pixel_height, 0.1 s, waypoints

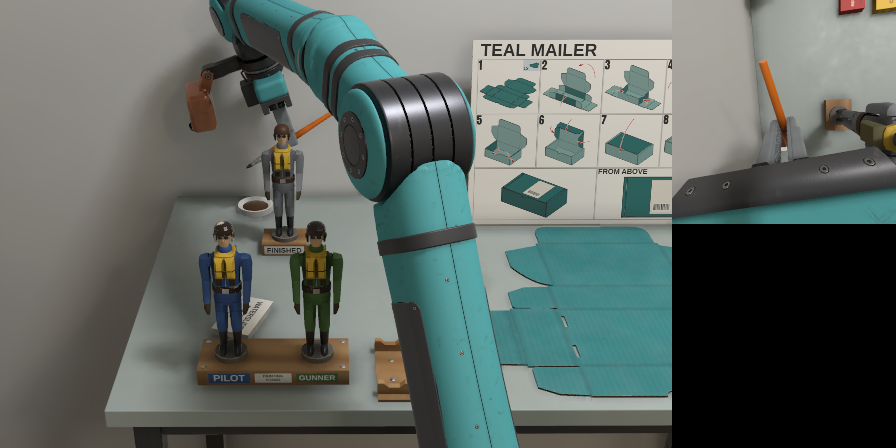R -76 573 1401, 29 95 8, 16 4 -99, 10. Base. Camera 718, 0 46 89, 100 0 0

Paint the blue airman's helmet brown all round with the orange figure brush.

R293172075511524498490 B501500500
